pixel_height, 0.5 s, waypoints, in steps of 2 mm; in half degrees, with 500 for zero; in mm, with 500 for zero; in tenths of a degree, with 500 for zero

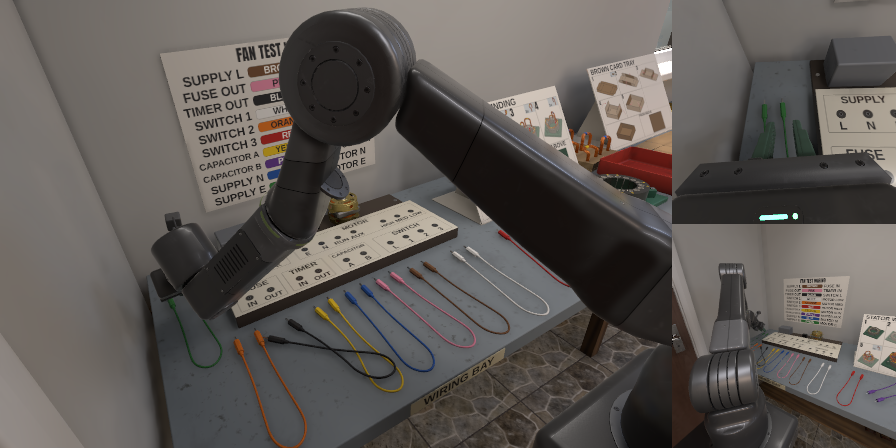R -328 446 581, -39 71 59, 84 0 55, 24. Base. Camera 1335, -4 49 87, 100 9 0

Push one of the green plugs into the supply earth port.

R188290420503499502500 B500500500
